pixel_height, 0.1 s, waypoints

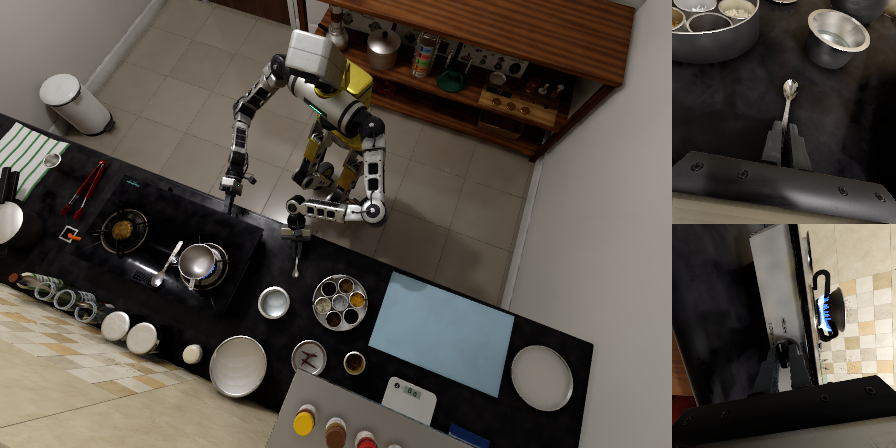R -439 1246 490, -17 24 -96, -4 -97 -23, 15. L -164 1294 326, -4 70 -71, -100 0 6, 8. Base. Camera 1309, -1 94 33, 100 1 0

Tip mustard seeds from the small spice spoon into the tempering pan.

R227211061501499499497 L296254013501500500498 B500500500
